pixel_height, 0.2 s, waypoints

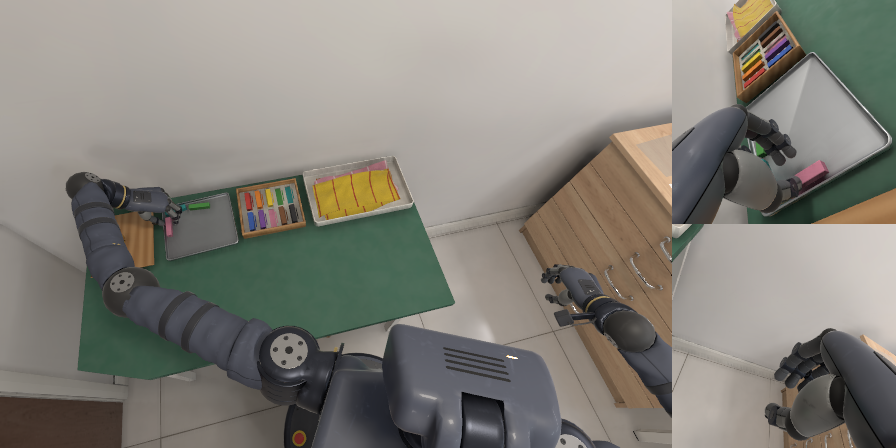R 552 813 267, 1 99 17, 5 -17 98, 25, tips 15 27 125, 21 67 125, 4 67 125, -12 67 121, -28 69 109. L -446 879 473, 0 100 3, -95 1 -30, 19, tips 15 -30 125, 23 -64 125, 6 -64 126, -10 -40 66, -21 -39 59. Base. Camera 924, 3 88 47, 100 -3 0

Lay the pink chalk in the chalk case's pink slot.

R548287111500500500501t500499499i500500500m500500500r500500500l500500500 L165222034500499501501t500500500i500500500m500500500r500500500l500500500 B500500500
